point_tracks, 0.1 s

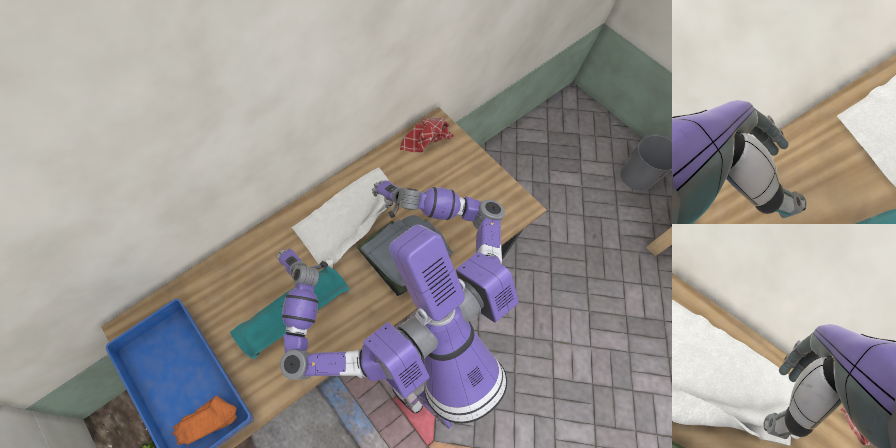R 184 -98 2044, -5 32 95, -61 -76 23, 51, tips 14 14 124, 21 80 125, 4 80 126, -13 80 122. L -164 152 1942, -5 31 95, 61 76 -22, 58, tips 15 -11 125, 21 -83 125, 4 -84 125, -13 -84 122. Base. Camera 1983, -5 -43 -90
0: (385.0, 187.0, 1.931)
1: (386.5, 205.2, 2.036)
2: (375.3, 192.1, 2.052)
3: (0.014, 0.014, 0.124)
4: (0.021, 0.080, 0.125)
5: (0.004, 0.080, 0.126)
6: (-0.013, 0.080, 0.122)
10: (291.0, 254.9, 1.828)
11: (298.1, 270.8, 1.934)
12: (286.0, 254.9, 1.951)
13: (0.015, -0.011, 0.125)
14: (0.021, -0.083, 0.125)
15: (0.004, -0.084, 0.125)
16: (-0.013, -0.084, 0.122)
base: (0.000, 0.000, 0.000)

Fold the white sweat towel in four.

0: (384.9, 187.1, 1.930)
1: (386.4, 205.3, 2.036)
2: (375.1, 192.1, 2.052)
3: (0.015, 0.014, 0.124)
10: (290.8, 255.1, 1.828)
11: (298.1, 271.0, 1.934)
12: (285.8, 255.0, 1.951)
13: (0.015, -0.010, 0.125)
14: (0.021, -0.084, 0.125)
15: (0.004, -0.083, 0.125)
16: (-0.013, -0.083, 0.122)
base: (0.002, -0.030, 0.002)
